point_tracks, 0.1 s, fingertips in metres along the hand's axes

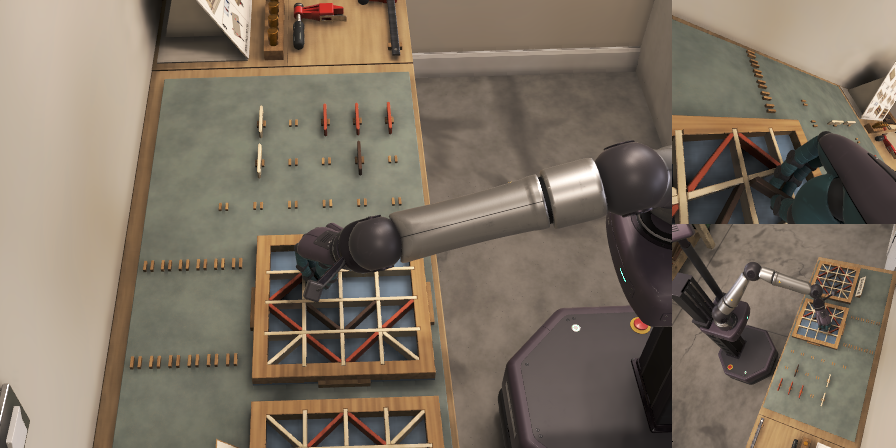R -26 91 1494, 5 57 82, -71 -56 43, 1, tips 14 39 124, 24 54 125, 5 55 125, -10 43 56, -22 42 51. Base. Camera 1254, -2 -64 -77
0: (314.5, 237.9, 1.395)
1: (323.7, 282.8, 1.489)
2: (314.6, 275.3, 1.498)
3 thumb: (0.014, 0.039, 0.124)
4 index: (0.024, 0.054, 0.125)
5 middle: (0.005, 0.055, 0.125)
6 ring: (-0.010, 0.043, 0.056)
7 little: (-0.022, 0.042, 0.051)
base: (0.000, 0.000, 0.000)

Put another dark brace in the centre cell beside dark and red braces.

0: (318.4, 236.5, 1.397)
1: (324.0, 284.2, 1.488)
2: (315.1, 276.8, 1.497)
3 thumb: (0.016, 0.054, 0.118)
4 index: (0.022, 0.046, 0.121)
5 middle: (0.005, 0.048, 0.122)
